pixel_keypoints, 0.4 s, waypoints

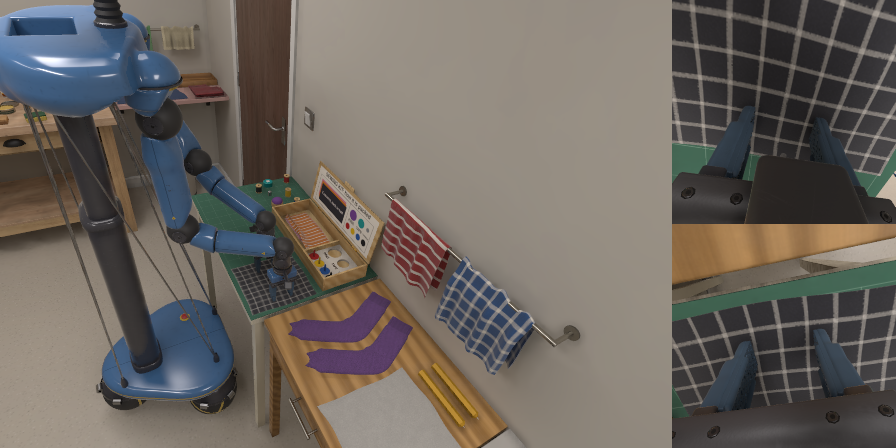R -200 256 1452, -10 79 60, -87 23 -44, 56. L -276 166 1558, -10 79 60, -86 23 -45, 56. Base. Camera 1108, 10 -79 -60

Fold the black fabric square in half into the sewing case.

R446568501 L429528501420566501438558501 B501501500
